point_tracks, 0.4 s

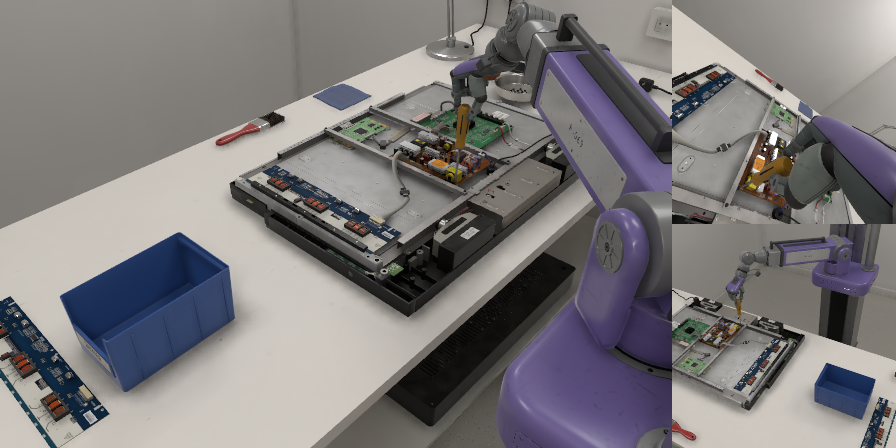R 257 -226 1222, 1 80 60, -57 -49 66, 2, tips 15 30 122, 16 62 122, 7 32 70, -8 29 64, -17 30 57. Camera 1596, -2 -80 -59
0: (470.2, 52.9, 1.150)
1: (466.8, 112.7, 1.215)
2: (459.0, 108.6, 1.230)
3: (0.015, 0.030, 0.122)
4: (0.016, 0.062, 0.122)
5: (0.007, 0.032, 0.070)
6: (-0.008, 0.029, 0.064)
7: (-0.017, 0.030, 0.057)

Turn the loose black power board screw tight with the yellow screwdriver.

0: (469.1, 54.1, 1.152)
1: (465.0, 113.8, 1.216)
2: (459.3, 109.7, 1.231)
3: (0.020, 0.062, 0.106)
4: (0.022, 0.032, 0.110)
6: (-0.008, 0.029, 0.063)
7: (-0.016, 0.031, 0.057)
